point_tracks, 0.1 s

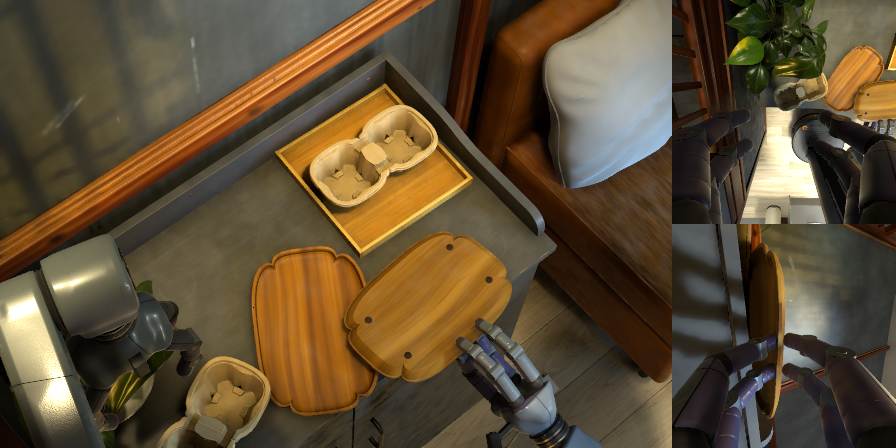R 211 176 1716, -63 -77 -12, 31 -10 -95, 4, tips 22 -15 176, 22 8 177, -22 6 176, -22 -18 177. L -234 182 1304, 0 47 88, 78 -55 29, 86, tips 22 53 176, 22 -52 176, -22 -52 176, -22 52 176. Camera 2431, 0 -47 -88
0: (519.5, 395.2, 1.731)
1: (468.7, 337.2, 1.728)
2: (475.2, 337.1, 1.705)
3: (0.022, -0.015, 0.176)
4: (0.022, 0.008, 0.177)
5: (-0.022, 0.006, 0.176)
6: (-0.022, -0.018, 0.177)
10: (117.6, 339.3, 1.198)
11: (172.6, 351.5, 1.319)
12: (97.4, 404.9, 1.289)
13: (0.022, 0.053, 0.176)
14: (0.022, -0.052, 0.176)
15: (-0.022, -0.052, 0.176)
16: (-0.022, 0.052, 0.176)

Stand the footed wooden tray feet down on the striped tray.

0: (523.3, 384.6, 1.709)
1: (467.8, 329.2, 1.709)
2: (471.8, 329.5, 1.690)
3: (0.022, -0.007, 0.174)
4: (0.022, 0.002, 0.172)
5: (-0.022, 0.000, 0.172)
6: (-0.022, -0.007, 0.173)
10: (117.9, 339.2, 1.198)
11: (172.7, 351.5, 1.319)
12: (97.6, 404.8, 1.288)
16: (-0.022, 0.053, 0.176)
